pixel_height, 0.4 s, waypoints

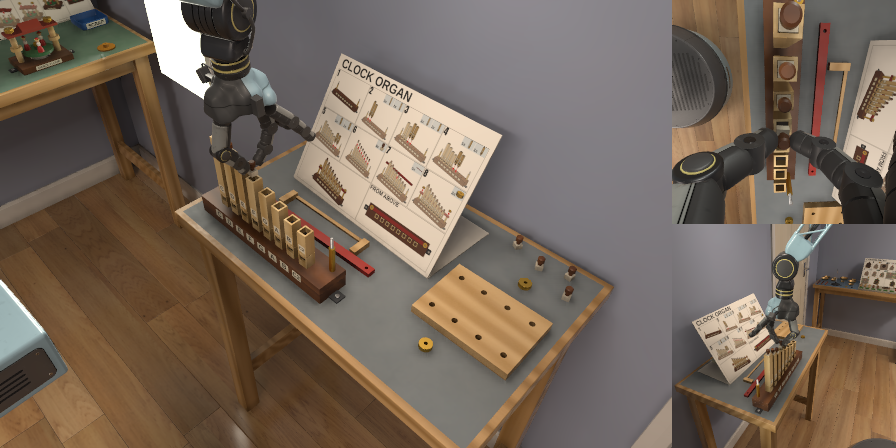R -157 583 802, 4 100 4, 73 -6 68, 10, tips 0 -18 176, 30 114 166, 0 15 179, -30 116 164. Camera 796, 0 68 73, 100 0 0

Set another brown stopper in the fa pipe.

R249159209501494498490t500503499i500505495m500496499r500501499
